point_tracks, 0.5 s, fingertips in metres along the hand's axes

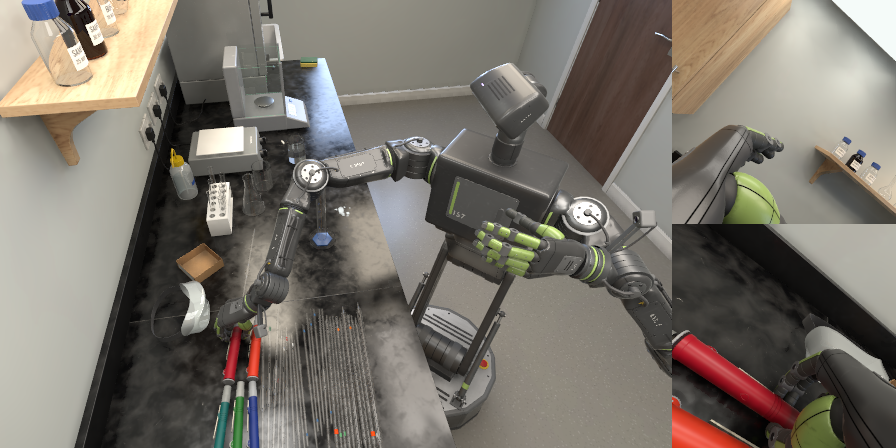R -265 297 1080, -5 71 71, -100 -1 -6, 23, tips 15 30 123, 23 68 125, 7 68 125, -10 40 61, -21 40 55. L 278 -4 688, -71 -52 47, 65 -24 72, 96, tips 15 12 123, 21 -106 124, 4 -106 125, -13 -107 122, -28 -104 102. Camera 989, 0 -71 -71
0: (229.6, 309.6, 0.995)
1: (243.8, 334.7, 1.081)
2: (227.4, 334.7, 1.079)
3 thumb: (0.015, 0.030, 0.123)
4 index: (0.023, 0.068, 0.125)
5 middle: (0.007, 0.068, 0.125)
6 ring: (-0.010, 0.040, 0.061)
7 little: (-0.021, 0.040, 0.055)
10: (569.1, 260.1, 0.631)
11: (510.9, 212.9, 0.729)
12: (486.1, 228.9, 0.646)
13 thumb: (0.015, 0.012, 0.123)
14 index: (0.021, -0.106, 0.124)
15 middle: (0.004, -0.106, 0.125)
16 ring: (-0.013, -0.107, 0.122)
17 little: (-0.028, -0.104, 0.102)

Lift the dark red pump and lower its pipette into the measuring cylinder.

0: (225.2, 296.4, 0.956)
1: (237.3, 323.5, 1.041)
2: (226.3, 323.5, 1.040)
3 thumb: (0.017, 0.046, 0.119)
4 index: (0.022, 0.059, 0.123)
5 middle: (0.005, 0.060, 0.123)
6 ring: (-0.010, 0.041, 0.057)
7 little: (-0.021, 0.041, 0.051)
10: (569.1, 260.0, 0.631)
11: (510.9, 212.9, 0.729)
12: (486.2, 228.8, 0.646)
